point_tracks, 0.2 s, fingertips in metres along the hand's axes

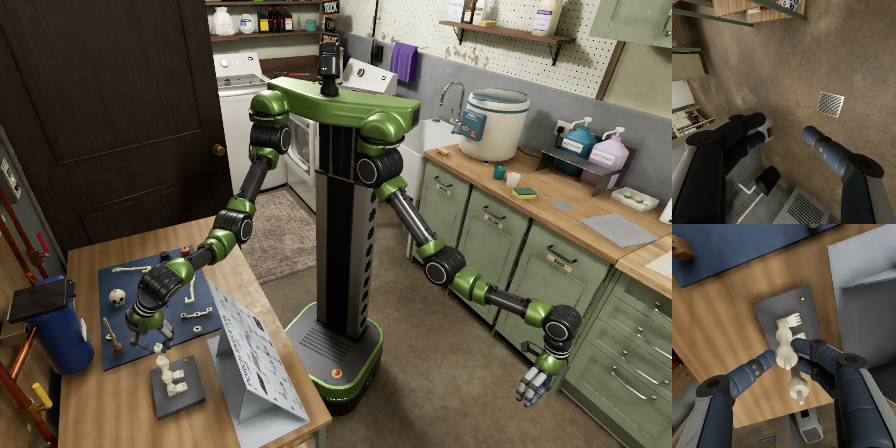R -502 345 1081, 2 83 56, 96 -16 21, 15, tips 0 -16 144, 12 16 146, -12 17 146. L 523 474 1042, -47 88 7, 72 34 61, 40, tips 0 29 146, 12 -28 147, -12 -28 147. Base. Camera 1069, 2 -83 -55
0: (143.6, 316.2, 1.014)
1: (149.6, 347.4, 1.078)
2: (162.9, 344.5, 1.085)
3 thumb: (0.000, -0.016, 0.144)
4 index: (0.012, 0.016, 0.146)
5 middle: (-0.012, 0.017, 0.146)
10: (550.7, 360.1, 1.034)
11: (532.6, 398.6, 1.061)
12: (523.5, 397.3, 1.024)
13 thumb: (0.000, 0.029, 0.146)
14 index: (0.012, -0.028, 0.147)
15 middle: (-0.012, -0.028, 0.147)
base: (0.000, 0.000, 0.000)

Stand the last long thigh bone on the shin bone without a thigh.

0: (143.7, 316.7, 1.015)
1: (150.4, 347.5, 1.079)
2: (162.2, 345.0, 1.085)
3 thumb: (0.000, -0.017, 0.144)
4 index: (0.012, 0.017, 0.146)
5 middle: (-0.012, 0.018, 0.146)
10: (550.6, 360.3, 1.034)
11: (532.5, 398.8, 1.061)
12: (523.4, 397.5, 1.024)
13 thumb: (0.000, 0.028, 0.146)
15 middle: (-0.012, -0.027, 0.147)
